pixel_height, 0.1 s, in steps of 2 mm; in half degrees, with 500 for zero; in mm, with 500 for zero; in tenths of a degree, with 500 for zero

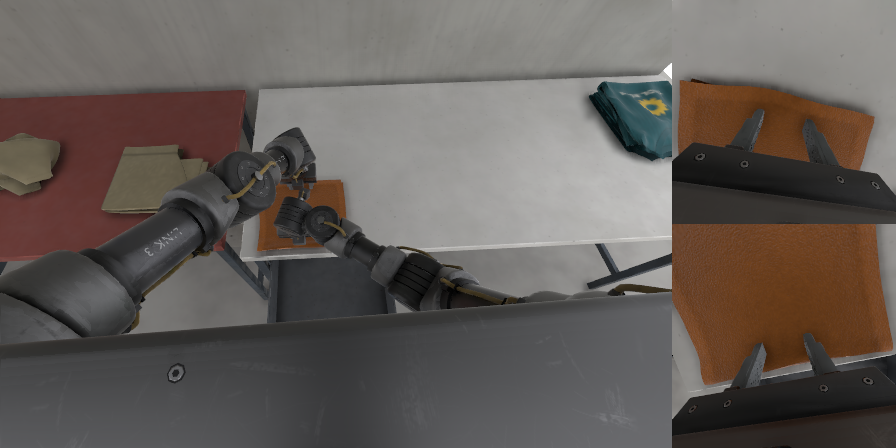R -99 749 364, -1 97 26, 100 0 5, 54. L -116 749 544, -1 97 25, 100 0 5, 55. Base. Camera 1582, 0 88 47, 100 0 0

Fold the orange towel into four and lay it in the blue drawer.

R302234415 L300185415501500500500 B500500500
